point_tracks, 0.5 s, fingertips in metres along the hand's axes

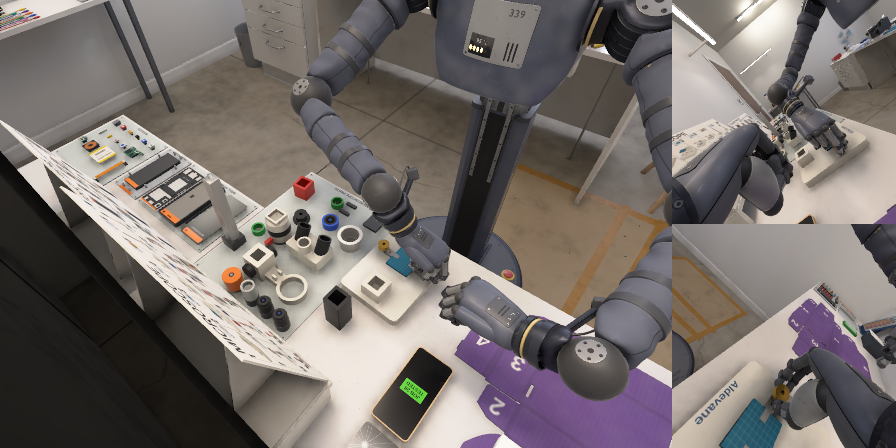R 191 98 849, 6 65 76, 85 36 -38, 14, tips 12 30 124, 23 59 125, 3 59 125, -10 43 56, -22 41 51. L 200 138 672, -28 29 91, 60 80 -7, 0, tips 21 -44 80, 18 -47 124, 6 -44 74, -10 -40 66, -22 -39 60. Base. Camera 754, -5 -66 -75
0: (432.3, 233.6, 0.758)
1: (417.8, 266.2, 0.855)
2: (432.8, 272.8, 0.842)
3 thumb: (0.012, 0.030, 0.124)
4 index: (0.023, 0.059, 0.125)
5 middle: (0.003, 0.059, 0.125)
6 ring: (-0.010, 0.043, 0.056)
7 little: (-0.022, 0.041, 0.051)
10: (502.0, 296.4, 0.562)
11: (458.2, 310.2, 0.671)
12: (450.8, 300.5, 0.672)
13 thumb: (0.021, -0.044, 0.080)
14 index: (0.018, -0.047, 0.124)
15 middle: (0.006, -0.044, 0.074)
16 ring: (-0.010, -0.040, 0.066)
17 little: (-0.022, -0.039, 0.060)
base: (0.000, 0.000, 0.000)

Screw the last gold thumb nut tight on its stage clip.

0: (432.5, 233.5, 0.758)
1: (420.9, 267.4, 0.852)
2: (429.3, 271.9, 0.844)
3 thumb: (0.021, 0.067, 0.107)
4 index: (0.020, 0.041, 0.117)
5 middle: (0.005, 0.040, 0.115)
6 ring: (-0.011, 0.043, 0.056)
7 little: (-0.021, 0.041, 0.051)
10: (502.0, 296.7, 0.562)
11: (458.3, 310.6, 0.671)
12: (450.9, 300.9, 0.672)
13 thumb: (0.022, -0.045, 0.081)
14 index: (0.017, -0.048, 0.125)
15 middle: (0.006, -0.043, 0.074)
